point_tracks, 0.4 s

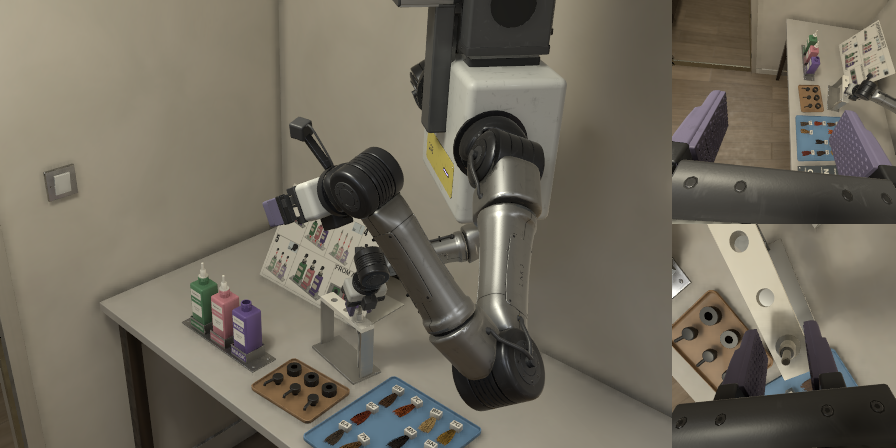R 56 203 2021, -15 60 79, 94 -15 30, 36. L -50 -32 1210, -52 13 84, 79 -31 53, 94. Base. Camera 1313, 1 -89 -46
0: (366.6, 278.5, 1.927)
1: (347.1, 307.1, 2.013)
2: (368.3, 302.9, 2.030)
10: (344.1, 188.3, 1.108)
11: (331.4, 190.3, 1.240)
12: (269.0, 213.0, 1.179)
base: (0.000, 0.000, 0.000)

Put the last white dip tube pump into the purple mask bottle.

0: (366.6, 283.3, 1.934)
1: (347.1, 311.7, 2.019)
2: (368.2, 307.5, 2.036)
10: (344.2, 188.2, 1.108)
11: (331.5, 190.3, 1.240)
12: (269.0, 213.0, 1.179)
